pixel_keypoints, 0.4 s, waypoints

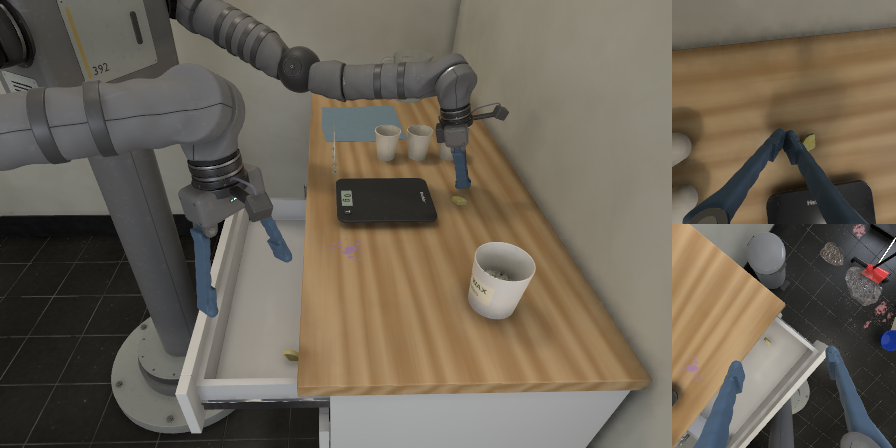R -127 77 623, 10 83 54, -65 47 -60, 124. L 301 -99 1029, 25 80 55, -26 61 -75, 0. Camera 592, 1 -78 -62

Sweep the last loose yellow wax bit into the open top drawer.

R391472500447541500370622500 L618383494623454494623447494
